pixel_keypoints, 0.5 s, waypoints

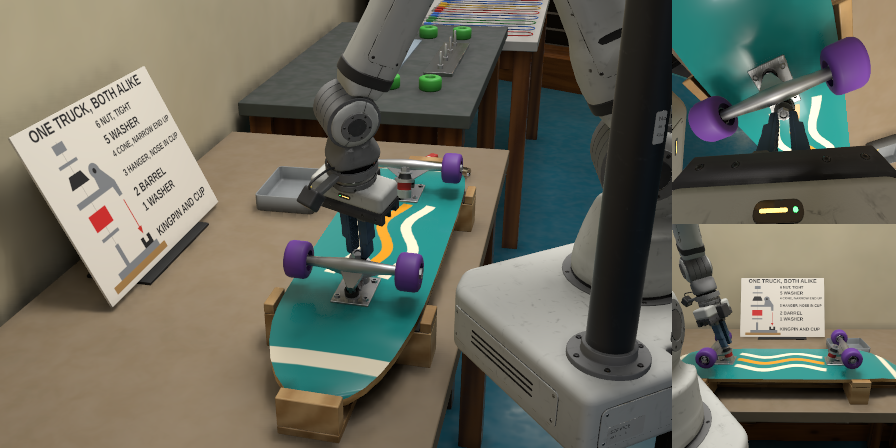R 34 31 1176, 9 76 64, -84 -29 47, 13. Base. Camera 1489, -3 -90 -43

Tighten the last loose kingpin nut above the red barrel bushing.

R517436499526545496521526502 B500500500
